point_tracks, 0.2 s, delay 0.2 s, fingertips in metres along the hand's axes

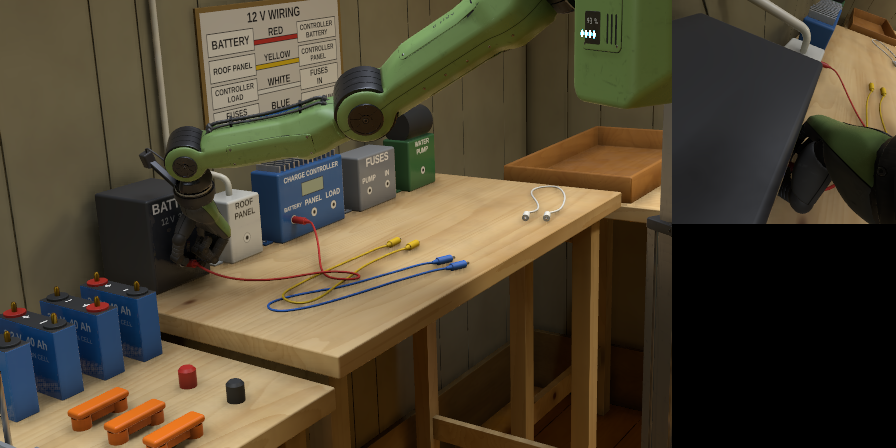R -248 76 1643, -34 93 14, 57 9 82, 0, tips 18 36 104, 18 58 107, 6 45 62, -10 43 56. Base. Camera 530, -6 -96 -27
0: (209.8, 201.7, 1.626)
1: (182.1, 268.5, 1.635)
2: (190.4, 269.2, 1.651)
3 thumb: (0.018, 0.036, 0.104)
4 index: (0.018, 0.058, 0.107)
5 middle: (0.006, 0.045, 0.062)
6 ring: (-0.010, 0.043, 0.056)
base: (0.000, 0.000, 0.000)

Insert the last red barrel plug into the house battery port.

0: (205.3, 198.8, 1.629)
1: (175.1, 264.6, 1.635)
2: (183.5, 265.7, 1.652)
3 thumb: (0.022, 0.056, 0.091)
4 index: (0.024, 0.036, 0.092)
